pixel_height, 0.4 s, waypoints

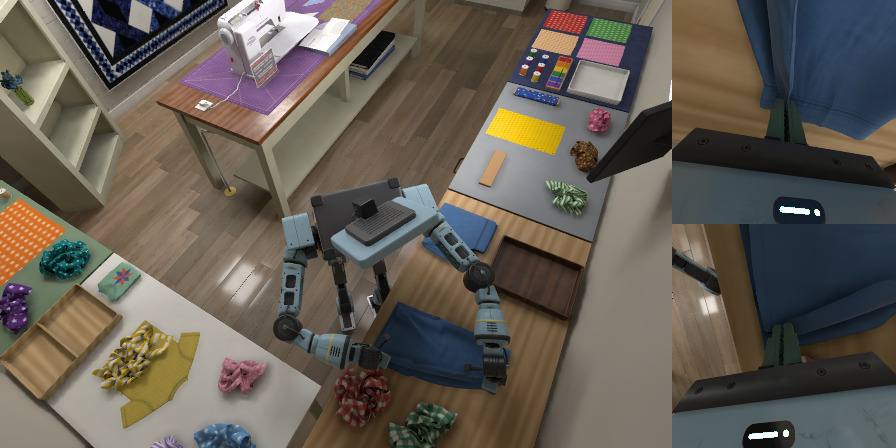R 51 1545 424, 19 93 32, 87 -1 -48, 2. L 467 1546 309, 21 98 -6, 46 -4 89, 3. Base. Camera 1576, -6 82 56, 100 8 0

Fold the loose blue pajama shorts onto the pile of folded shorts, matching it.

R378352032500500500506 L491382030500500500515 B500500500
